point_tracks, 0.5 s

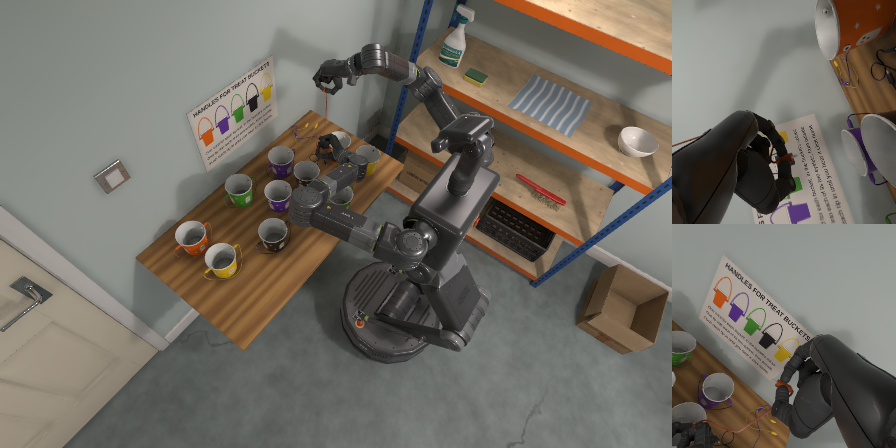R -43 -458 1307, -30 43 85, -86 -51 -5, 0, tips 18 35 107, 19 54 108, 7 45 63, -10 43 56, -22 42 51. L -81 -294 1474, -93 -4 35, -19 89 -41, 0, tips 17 -37 106, 20 -55 107, 6 -45 63, -10 -43 56, -22 -42 51. Base. Camera 2143, 7 -52 -85
0: (333.0, 62.0, 1.204)
1: (325.1, 91.1, 1.307)
2: (320.0, 88.0, 1.306)
3: (0.018, 0.035, 0.107)
4: (0.019, 0.054, 0.108)
5: (0.007, 0.045, 0.063)
6: (-0.010, 0.043, 0.056)
7: (-0.022, 0.042, 0.051)
10: (343.3, 146.1, 1.432)
11: (313.6, 149.3, 1.470)
12: (314.7, 145.1, 1.478)
13: (0.017, -0.037, 0.106)
14: (0.020, -0.055, 0.107)
15: (0.006, -0.045, 0.063)
16: (-0.010, -0.043, 0.056)
17: (-0.022, -0.042, 0.051)
base: (0.000, 0.000, 0.000)

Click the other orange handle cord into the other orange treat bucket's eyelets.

0: (342.2, 66.7, 1.268)
1: (335.1, 95.6, 1.368)
2: (330.1, 92.9, 1.368)
3: (0.019, 0.049, 0.100)
4: (0.022, 0.040, 0.098)
7: (-0.021, 0.041, 0.052)
10: (344.6, 139.6, 1.408)
11: (317.5, 148.0, 1.467)
12: (318.0, 143.4, 1.473)
13: (0.020, -0.049, 0.099)
14: (0.021, -0.043, 0.100)
15: (0.006, -0.045, 0.064)
